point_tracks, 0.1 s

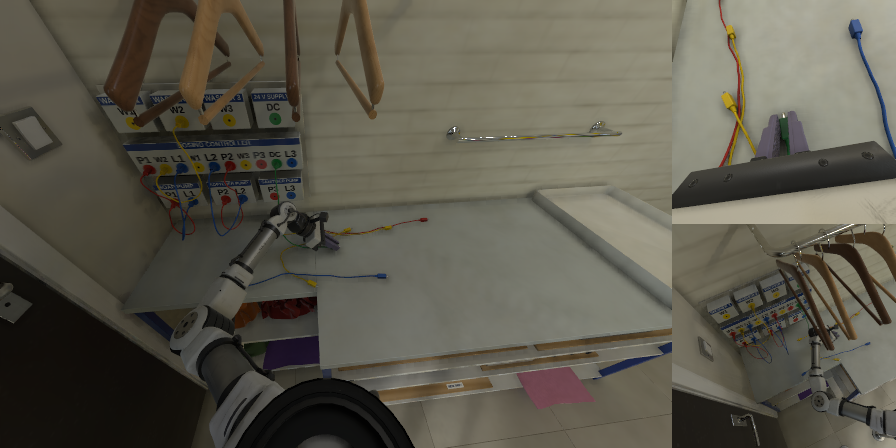R -2 75 804, 71 48 52, 10 67 -74, 12. Base. Camera 609, 0 -74 -67
0: (308.7, 228.5, 0.741)
1: (333.9, 240.7, 0.816)
2: (334.8, 247.3, 0.792)
base: (0.000, 0.000, 0.000)

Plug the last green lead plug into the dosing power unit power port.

0: (308.7, 228.3, 0.740)
1: (334.0, 241.0, 0.813)
2: (334.7, 246.6, 0.793)
